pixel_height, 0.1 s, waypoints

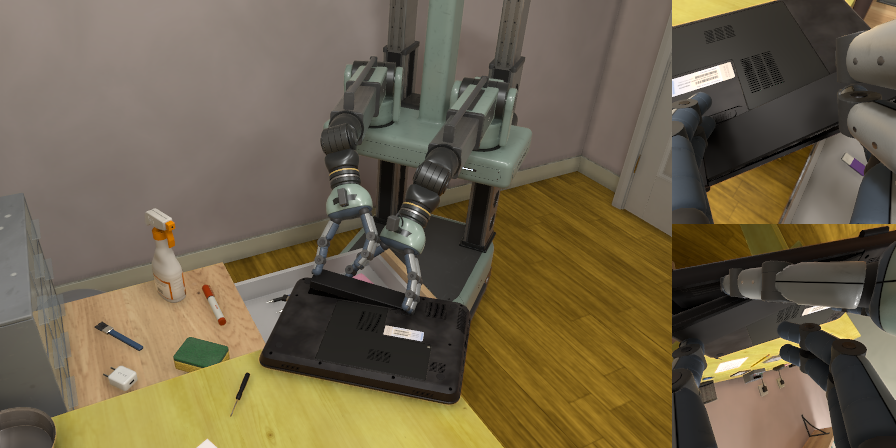R 45 661 887, 15 66 -73, 94 -32 -10, 67, tips 0 -81 142, 12 3 145, -12 3 145. L 84 714 866, -44 64 -63, -79 5 61, 126, tips 0 73 145, 12 -71 147, -12 -72 147. Camera 1000, 0 55 84, 100 -1 0

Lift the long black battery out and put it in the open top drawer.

R359261339499498498485t500513506i500500500m500500500 L374293279504493503488t500499500i500500500m500515504
